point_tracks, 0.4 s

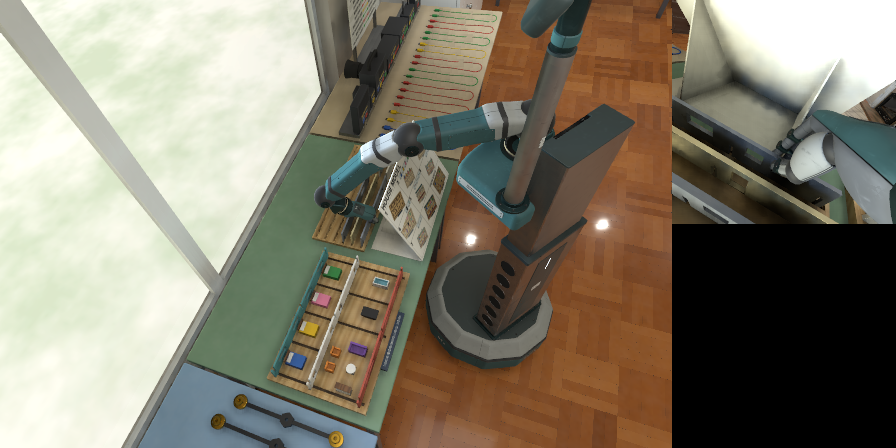R 123 -23 1657, 24 28 93, 93 22 -31, 0, tips 16 39 124, 23 54 126, 5 55 125. Base. Camera 2203, -12 -56 -82
0: (362.2, 206.7, 1.545)
1: (365.5, 216.3, 1.660)
2: (370.7, 217.5, 1.653)
3: (0.016, 0.039, 0.124)
4: (0.023, 0.054, 0.126)
5: (0.005, 0.055, 0.125)
base: (0.000, 0.000, 0.000)

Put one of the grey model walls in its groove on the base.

0: (361.3, 200.5, 1.516)
1: (364.9, 210.8, 1.631)
2: (370.1, 211.9, 1.625)
3: (0.016, 0.060, 0.115)
4: (0.020, 0.041, 0.121)
5: (0.004, 0.048, 0.122)
